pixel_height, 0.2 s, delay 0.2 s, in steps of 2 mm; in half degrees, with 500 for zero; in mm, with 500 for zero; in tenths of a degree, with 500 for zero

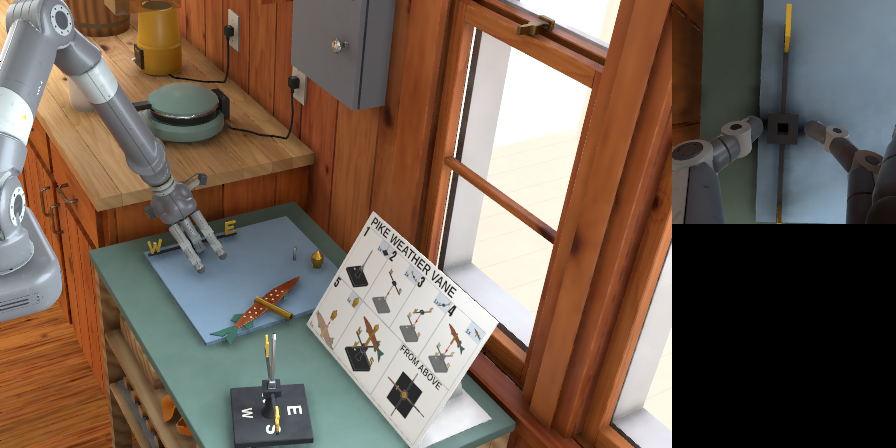R -275 1193 1773, 33 92 19, 51 0 -86, 46, tips 0 -36 175, 30 122 159, 0 33 178, -30 125 157. Base. Camera 1979, 4 54 84, 100 -7 0

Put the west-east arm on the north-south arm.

R191238392500500500478t500506501i500503497m500484501r500500500 B500500500
